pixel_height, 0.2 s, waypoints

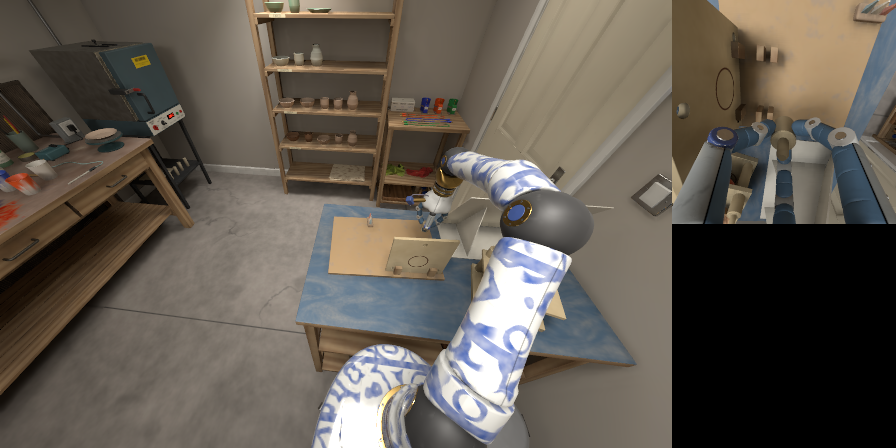R 316 559 548, -2 100 5, 46 -3 89, 22, tips 0 -19 147, 16 9 146, -17 10 146. Base. Camera 721, 0 71 70, 100 0 0

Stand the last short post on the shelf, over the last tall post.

R444224182500497500486t500512495i487492493m515489491 B500500500
